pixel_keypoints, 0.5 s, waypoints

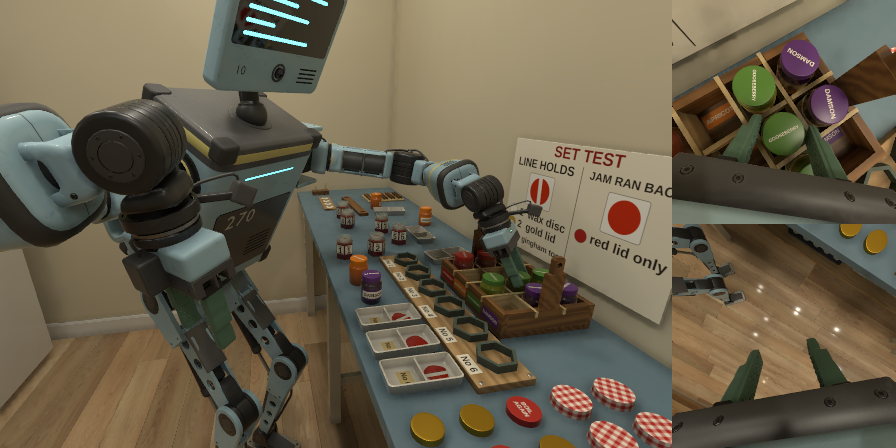R -148 115 400, 12 88 46, 81 18 -55, 55. L 422 120 808, 42 91 0, -58 27 -77, 55. Base. Camera 460, -1 -95 -32

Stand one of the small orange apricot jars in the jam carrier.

L662465481681546482686530484 B500500500
